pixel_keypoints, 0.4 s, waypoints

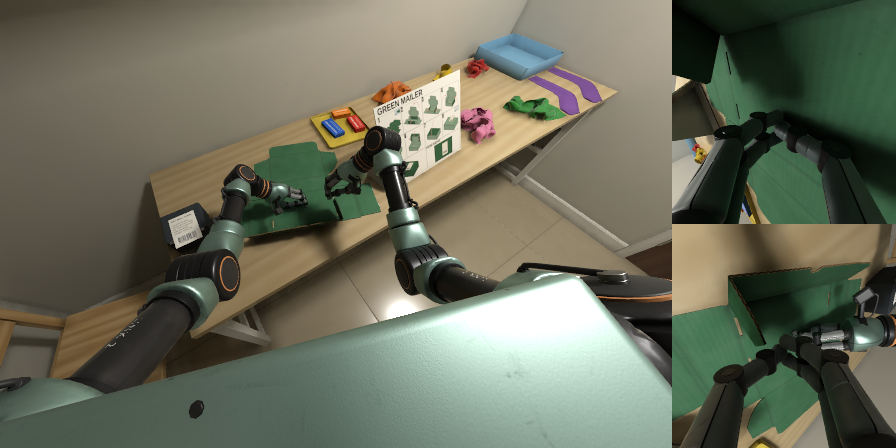R -15 -98 728, -56 44 70, -82 -20 -53, 0, tips 0 -5 144, 12 3 146, -12 4 147. L -125 -74 821, 62 21 75, -75 44 50, 0, tips 0 -1 141, 12 -9 148, -12 -5 147. Base. Camera 671, 0 -53 -85

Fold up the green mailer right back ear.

R529417532510440548505436553t500501500i500500499m500498500 L438458516463475516467471516t500503502i500511497m500507498 B500500500
